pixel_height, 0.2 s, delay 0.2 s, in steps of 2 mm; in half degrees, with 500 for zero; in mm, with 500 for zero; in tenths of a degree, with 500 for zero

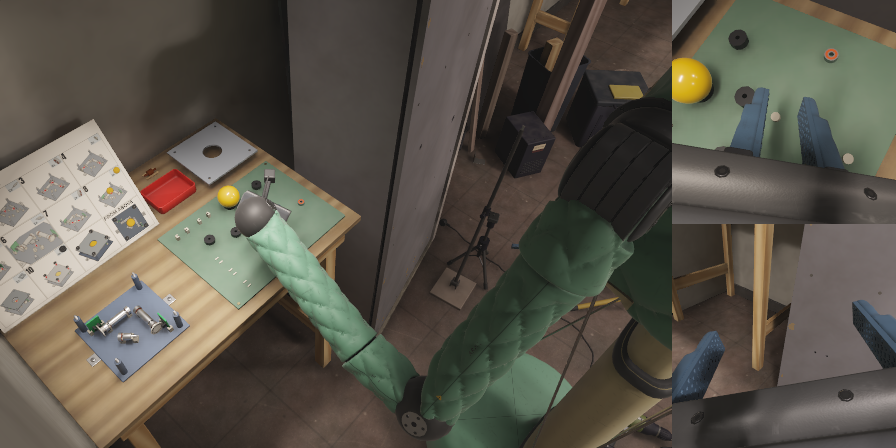R 548 1290 892, -97 14 17, 11 -34 93, 110. L -132 1022 876, 4 67 74, 91 29 -31, 26. Base. Camera 1983, 2 78 63, 100 -3 0

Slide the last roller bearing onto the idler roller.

R515266346 L295195462516491466500 B500500500
